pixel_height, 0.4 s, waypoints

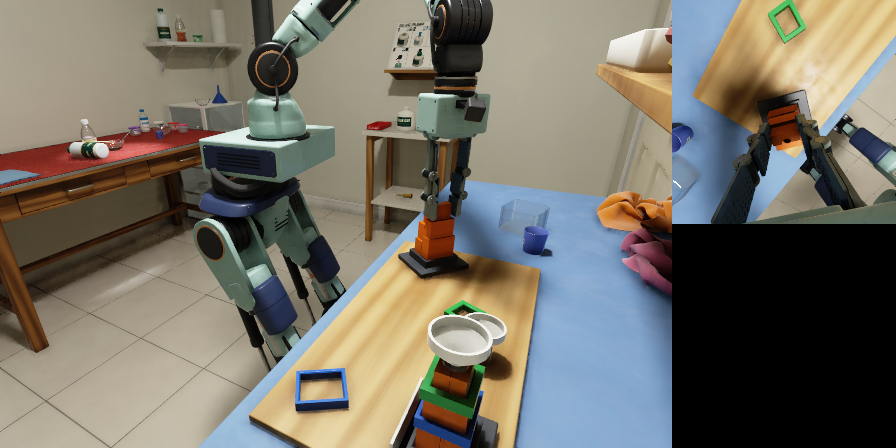R 181 235 626, -1 100 -2, -94 -1 -35, 35. Camera 369, -1 39 92, 100 2 0

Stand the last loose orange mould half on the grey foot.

R441209124500500500465
